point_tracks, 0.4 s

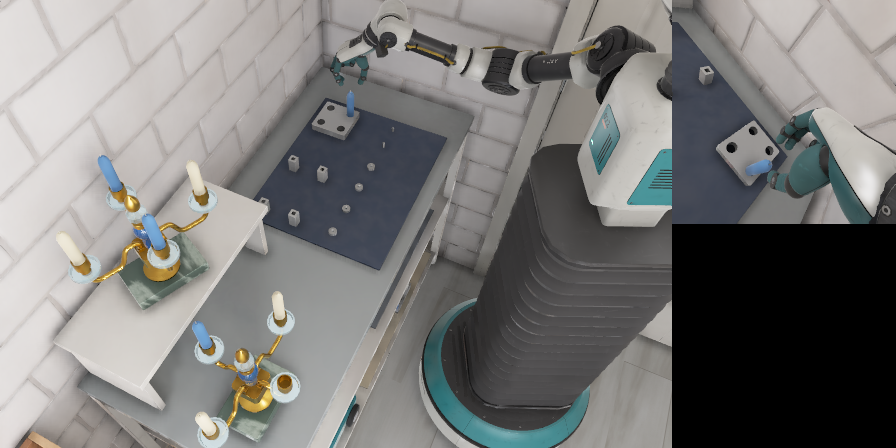R 41 -402 1636, 3 58 81, -99 -7 8, 38, tips 15 20 125, 24 73 126, 6 73 125, -10 40 66, -21 39 59. Base. Camera 1272, -1 -58 -82
0: (349.6, 43.1, 1.538)
1: (360.1, 79.5, 1.633)
2: (339.6, 78.4, 1.638)
3: (0.015, 0.020, 0.125)
4: (0.024, 0.073, 0.126)
5: (0.006, 0.073, 0.125)
6: (-0.010, 0.040, 0.066)
7: (-0.021, 0.039, 0.059)
base: (0.000, 0.000, 0.000)

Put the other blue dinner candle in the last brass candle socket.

0: (350.6, 47.0, 1.555)
1: (360.2, 82.8, 1.651)
2: (339.9, 81.7, 1.654)
4: (0.024, 0.074, 0.126)
7: (-0.021, 0.039, 0.058)
